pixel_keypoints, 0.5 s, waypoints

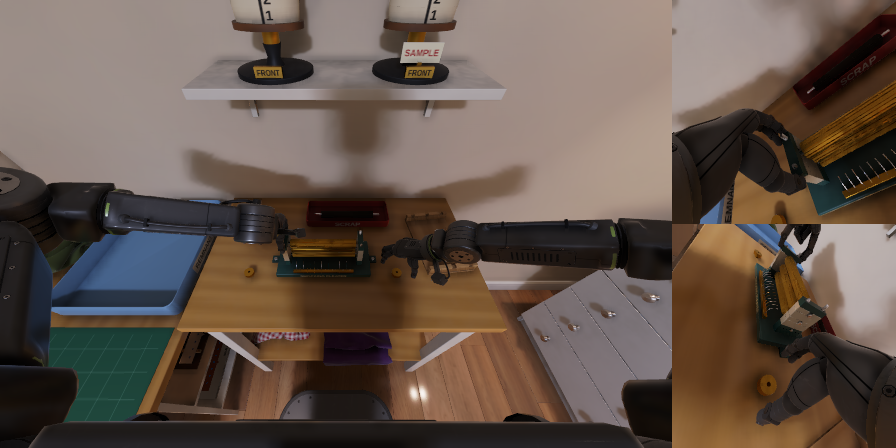R 173 118 618, 0 66 75, -82 -44 38, 74, tips 13 -4 105, 20 83 105, 5 83 105, -8 34 55, -18 33 50. L -143 42 604, 1 66 75, 11 75 -65, 53, tips 12 -6 105, 20 -75 105, 5 -69 105, -8 -34 54, -18 -33 49. Base. Head 0 49. Camera 587, 0 -66 -75

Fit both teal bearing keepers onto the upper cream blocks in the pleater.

R572523500576574503547550498t500500500i500500500m500500500l499500499 L436473494446539491447504500t500502500i500498500m500498500l500500500 B500500500 E501500
